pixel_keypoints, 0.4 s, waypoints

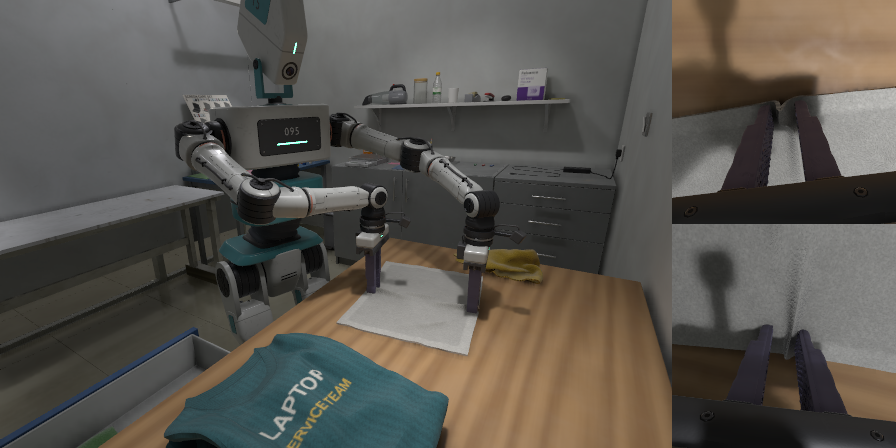R 105 173 1022, 4 95 31, -43 30 -85, 24. L 341 200 912, 4 95 31, -43 29 -85, 23. Base. Camera 1299, -3 -95 -31

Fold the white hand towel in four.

R536532499538588495534596502 L639553499634624503636614496 B500500500
